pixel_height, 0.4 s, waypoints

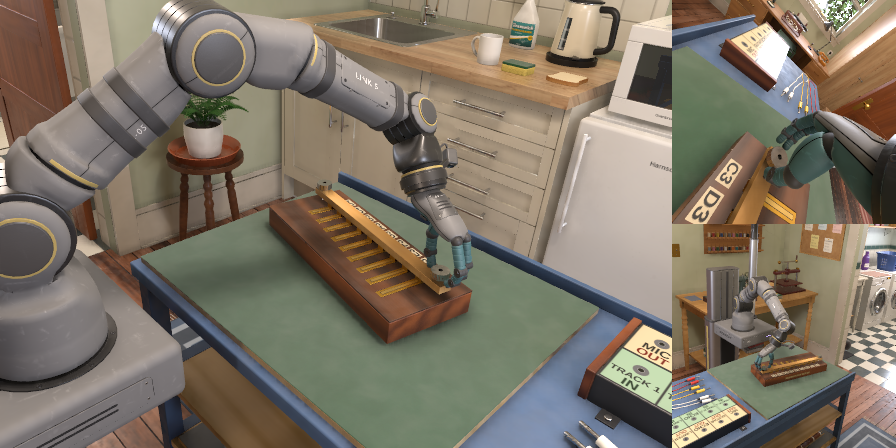R 171 447 668, 0 100 0, 46 0 -89, 35, tips 12 16 104, 20 63 105, 6 63 105. Base. Camera 540, 2 49 87, 100 -5 0

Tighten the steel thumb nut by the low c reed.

R439269093501384500501t500500500i500500500m500500500 B500500500
